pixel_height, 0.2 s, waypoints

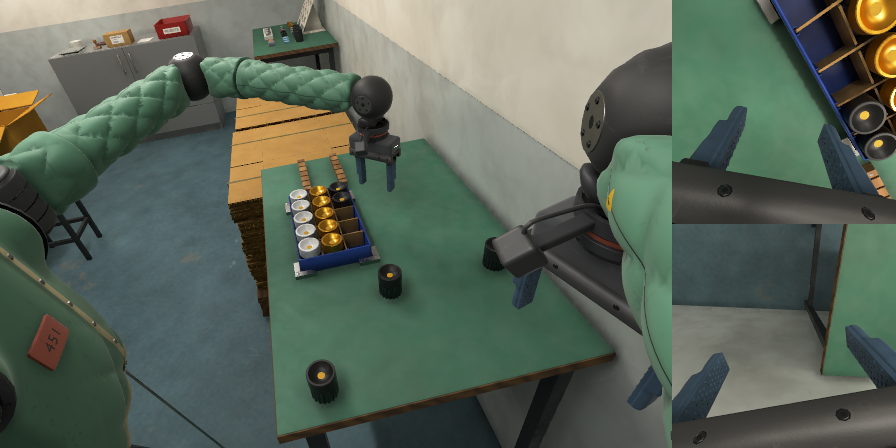R 184 320 214, 0 100 0, -44 0 90, 110. L 41 499 803, 0 100 0, -82 0 58, 68. Base. Camera 638, -7 61 79, 99 12 0

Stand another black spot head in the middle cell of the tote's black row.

R576337319500500500500 L393186140500499499500 B500500499
